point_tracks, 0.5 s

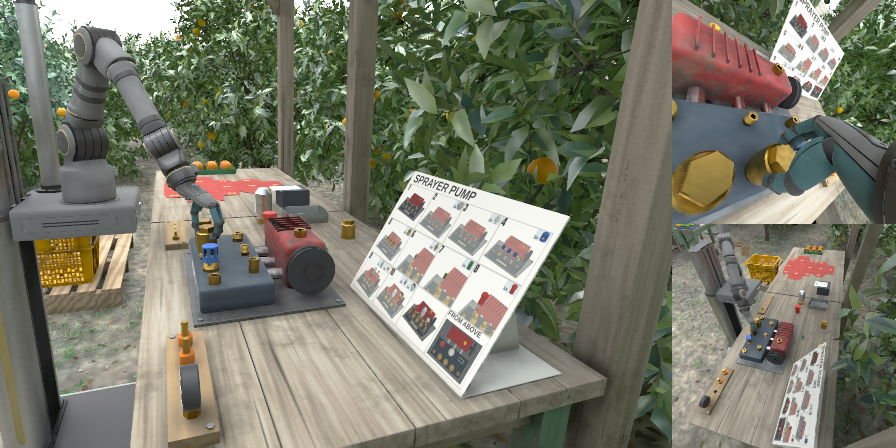R -289 19 992, -3 96 27, 88 15 -46, 36, tips 12 14 104, 21 62 105, 6 62 105. Base. Camera 412, 3 -96 -27
0: (203.0, 178.5, 0.960)
1: (196.6, 229.7, 1.005)
2: (215.1, 233.7, 0.980)
3: (0.012, 0.014, 0.104)
4: (0.021, 0.062, 0.105)
5: (0.006, 0.062, 0.105)
base: (0.000, 0.000, 0.000)

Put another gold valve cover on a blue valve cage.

0: (202.4, 179.2, 0.960)
1: (204.1, 229.9, 1.010)
2: (206.4, 234.9, 0.974)
3: (0.016, 0.042, 0.096)
4: (0.018, 0.047, 0.101)
5: (0.005, 0.047, 0.100)
